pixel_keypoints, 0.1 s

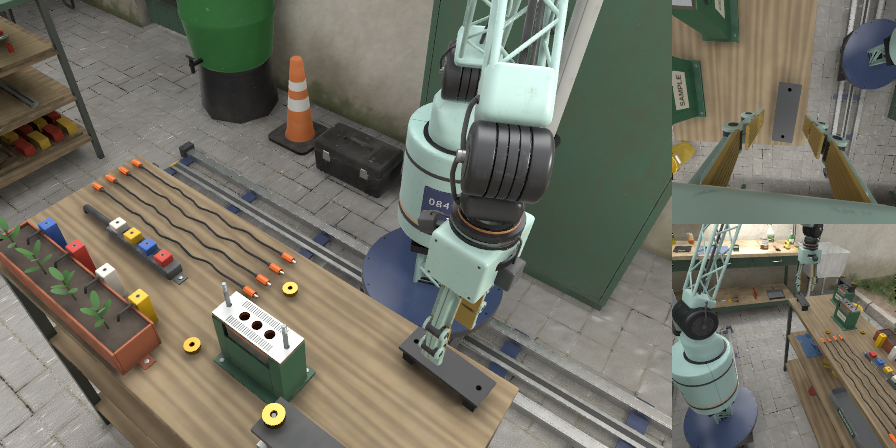R 180 169 828, -2 71 71, 69 -50 52, 79. Base. Camera 1695, 0 -71 -71

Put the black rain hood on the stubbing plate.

R627612534597707531631650529
